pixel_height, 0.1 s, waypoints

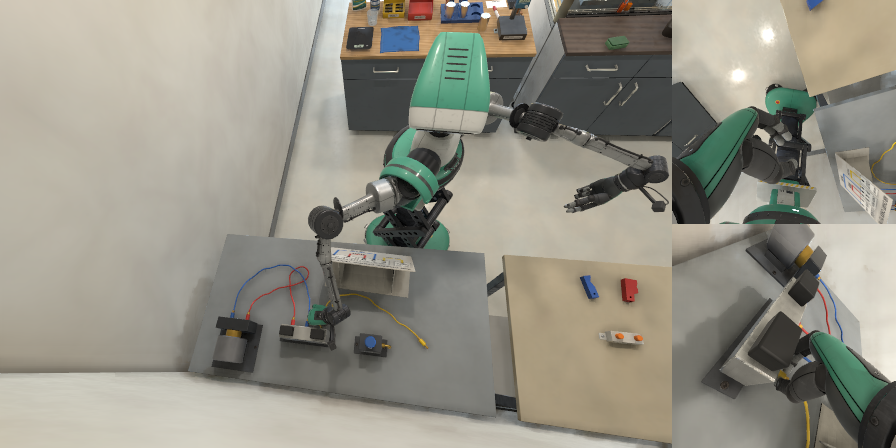R -205 1298 176, 7 100 3, -99 7 11, 9, tips 14 36 124, 23 60 125, 6 60 125, -11 43 56, -22 42 51. L 676 1007 497, -91 41 -11, -38 -90 -20, 29, tips 15 -25 125, 24 -69 126, 7 -69 126, -10 -40 66, -21 -39 59. Base. Camera 1355, -10 90 42, 99 11 0

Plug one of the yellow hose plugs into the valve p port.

R321322058500499500491t503528487i498484493m499487494r500500500l501499501 L570205347500499500499t500500500i500500500r500500500l500500500 B500500500
